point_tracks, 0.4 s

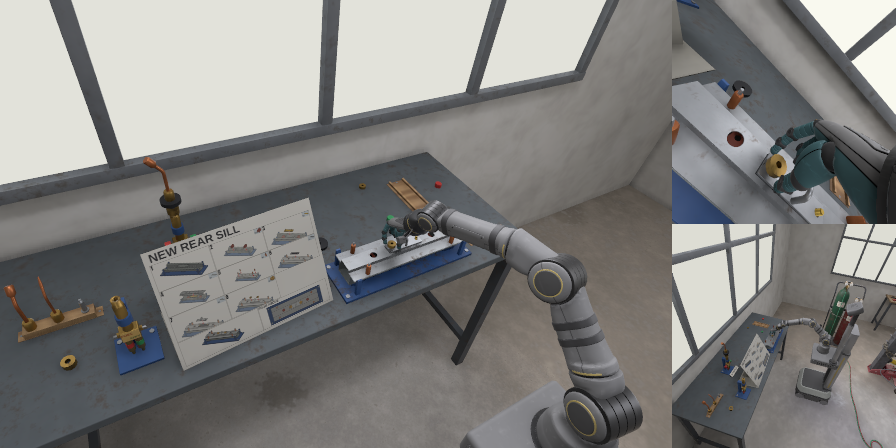R 164 56 1235, -9 74 67, -46 -63 63, 11, tips -1 23 105, 26 55 105, 5 38 57. Base. Camera 960, 7 -74 -67
0: (399.1, 211.3, 1.155)
1: (394.0, 245.8, 1.225)
2: (388.3, 238.9, 1.245)
3: (-0.001, 0.023, 0.105)
4: (0.026, 0.055, 0.105)
5: (0.005, 0.038, 0.057)
base: (0.000, 0.000, 0.000)

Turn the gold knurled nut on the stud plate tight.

0: (399.2, 211.3, 1.155)
1: (393.0, 244.6, 1.229)
2: (389.3, 240.1, 1.242)
3: (0.008, 0.034, 0.105)
4: (0.020, 0.043, 0.103)
